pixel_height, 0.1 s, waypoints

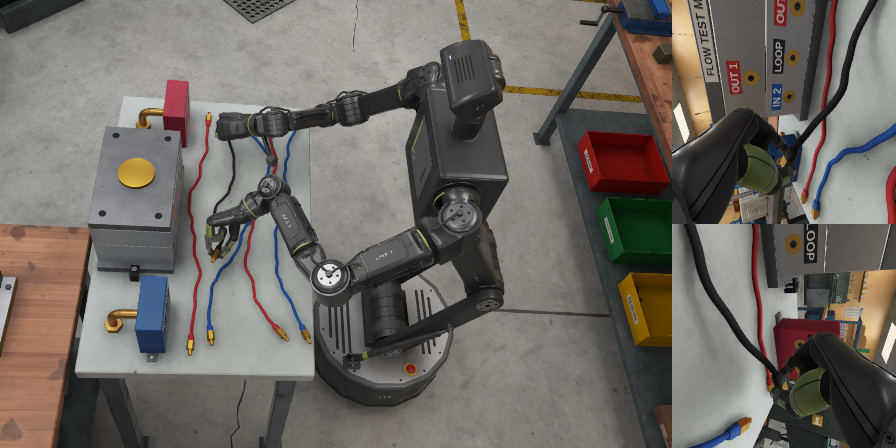R -94 1557 1322, -20 71 67, -95 2 -30, 4, tips 16 34 124, 16 61 124, 7 44 62, -10 42 56, -22 42 51. L -84 1524 893, -17 71 -69, 97 -1 -24, 5, tips 14 -33 124, 16 -60 125, 7 -45 62, -10 -43 55, -22 -42 51. Base. Camera 1620, 12 83 55, 99 -14 0

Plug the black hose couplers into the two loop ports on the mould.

R223131067499489500496t500515495i502487496m500500500r499502500l501499500 L215247098501511500495t500485495i502514495m500500500r500501501l501500501 B500501500
